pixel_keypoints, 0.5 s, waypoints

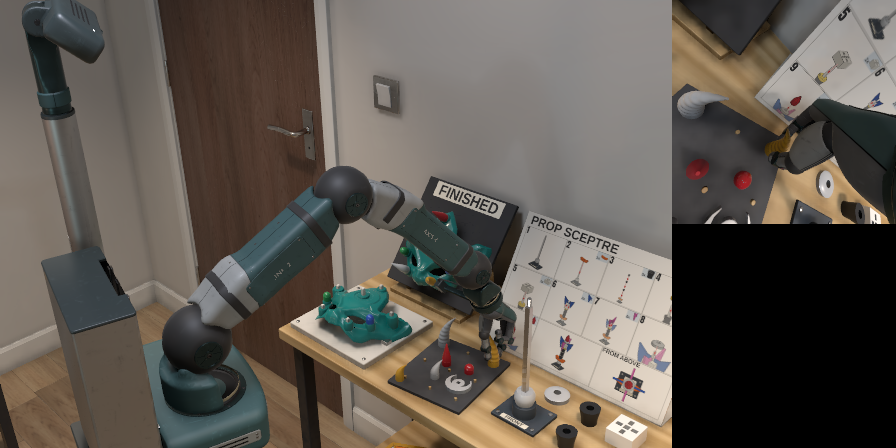R 330 269 1819, -7 96 28, 80 -12 59, 7, tips 16 31 124, 16 64 125, 6 44 69. Base. Camera 1906, -6 -89 -46

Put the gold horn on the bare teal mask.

R660594490650677491657674489t501512497i501489497m500500495 B500500500
